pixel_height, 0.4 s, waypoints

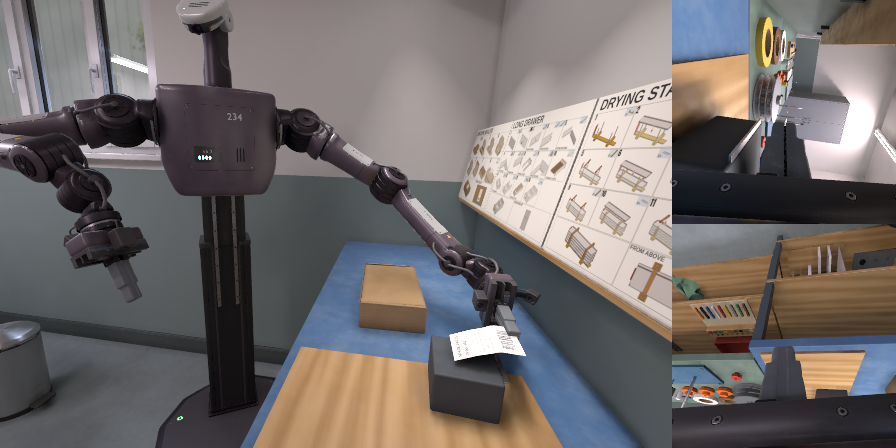R -360 257 522, 47 85 -24, 26 13 96, 0. L 327 309 512, -19 14 -97, -3 -99 -14, 0. Base. Camera 437, 1 22 98, 100 -3 0

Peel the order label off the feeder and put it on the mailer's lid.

R131293180 L483311158495480494500 B500500500
